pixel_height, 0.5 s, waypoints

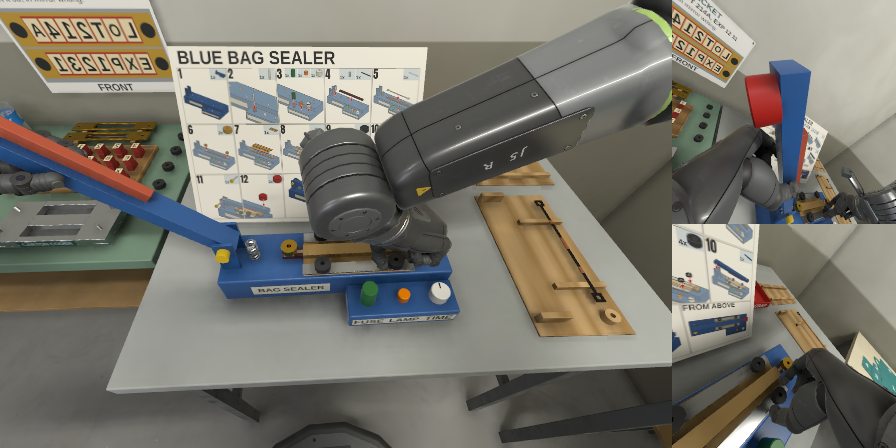R 95 359 236, 0 100 0, 89 1 46, 18, tips 15 23 125, 16 70 126, 6 43 74, -10 40 66, -22 39 60. L -290 203 246, 98 17 4, 4 0 -100, 16, tips 15 -24 124, 15 -66 126, 6 -45 62, -10 -43 55, -22 -41 51. Base. Head -4 40. Camera 446, 1 77 64, 100 -1 0

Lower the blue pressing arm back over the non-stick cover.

R396256087501363501499t500500500i499501500m500500499r500500500l500500500 L059164243500500500485t502485497i502515496m500500500r500500500l500500500 B500500500
